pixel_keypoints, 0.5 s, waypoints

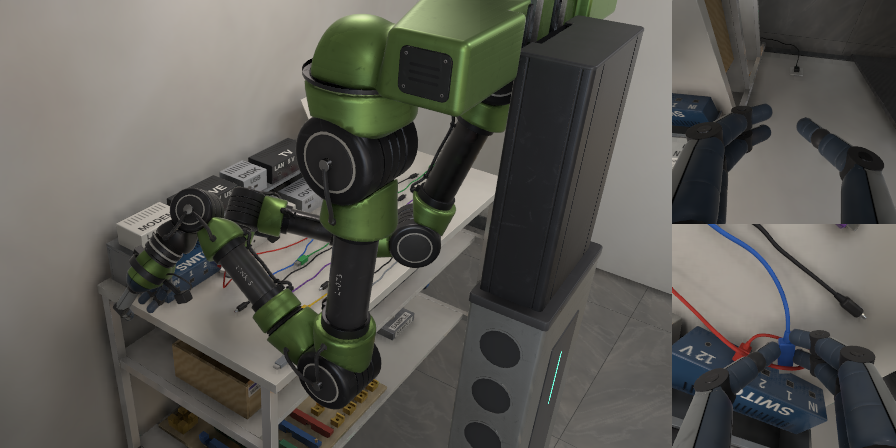R -229 101 1613, -20 78 60, 3 61 -79, 8, tips 0 -11 144, 12 13 146, -12 14 147. L -353 150 1270, -38 64 67, -58 41 -71, 24, tips 0 21 145, 12 -20 147, -12 -20 147. Base. Camera 1764, 3 -86 -51

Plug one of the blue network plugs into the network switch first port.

R375523498375585490370592494t500515493i500488495m500484494 L317563500295631502312615499t500500500i500500500m500500500 B500500500
